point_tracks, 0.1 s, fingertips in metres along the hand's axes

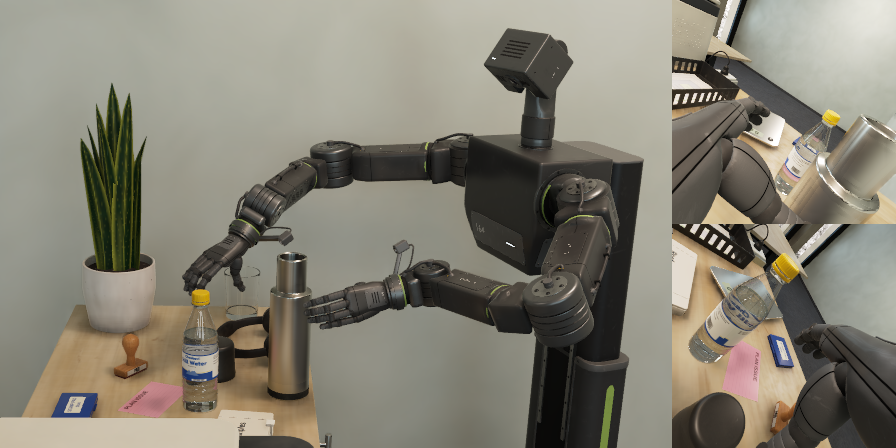R -228 136 1986, -21 96 17, -58 1 -81, 81, tips 12 -27 93, 18 105 93, 3 106 95, -11 107 91, -25 102 74. L -21 138 1860, -81 16 56, 54 -15 83, 81, tips 13 31 89, 17 -110 89, 3 -111 91, -11 -111 88, -26 -105 70. Camera 851, 4 -96 -27
0: (229.9, 233.9, 1.966)
1: (234.9, 291.6, 2.027)
2: (199.8, 295.1, 1.946)
3 thumb: (0.012, -0.027, 0.093)
4 index: (0.018, 0.105, 0.093)
5 middle: (0.003, 0.106, 0.095)
6 ring: (-0.011, 0.107, 0.091)
7 little: (-0.025, 0.102, 0.074)
10: (378.7, 290.3, 1.793)
11: (338.1, 293.2, 1.902)
12: (307.8, 304.6, 1.818)
13 thumb: (0.013, 0.031, 0.089)
14 index: (0.017, -0.110, 0.089)
15 middle: (0.003, -0.111, 0.091)
16 ring: (-0.011, -0.111, 0.088)
17 little: (-0.026, -0.105, 0.070)

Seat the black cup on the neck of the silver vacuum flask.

0: (222.8, 250.2, 1.964)
1: (236.7, 304.0, 2.032)
2: (200.9, 314.9, 1.953)
3 thumb: (0.012, -0.019, 0.099)
4 index: (0.018, 0.094, 0.101)
5 middle: (0.003, 0.095, 0.103)
6 ring: (-0.011, 0.095, 0.099)
7 little: (-0.024, 0.092, 0.083)
10: (378.6, 290.4, 1.793)
11: (338.0, 293.3, 1.901)
12: (307.7, 304.8, 1.818)
16 ring: (-0.011, -0.111, 0.087)
